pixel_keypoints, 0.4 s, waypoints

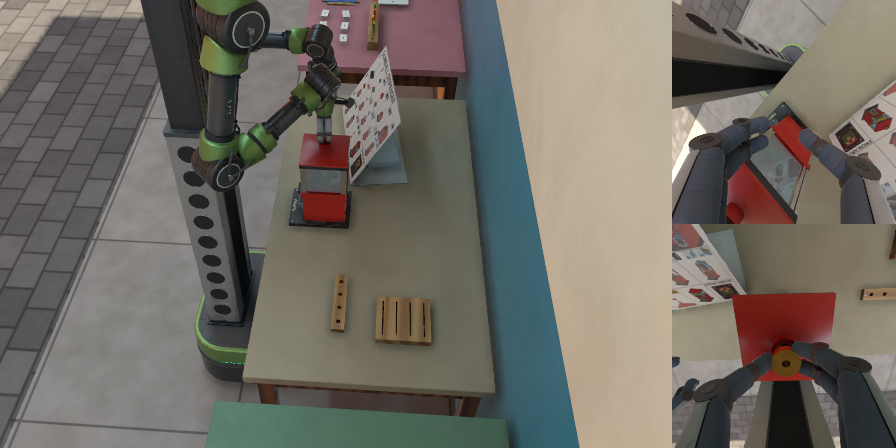R -31 -261 1898, 1 69 73, -1 73 -69, 20, tips 0 -18 144, 12 17 145, -12 20 146. L -66 -356 2050, -31 79 53, 77 -12 63, 32, tips 0 25 145, 12 -24 146, -12 -24 147. Base. Camera 1538, 0 -68 -74

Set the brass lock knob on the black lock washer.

R487313500488356502488373498t500492500i500508500m500507500 L490277500483329499472329501t500500500i500500501m500500500 B500500500
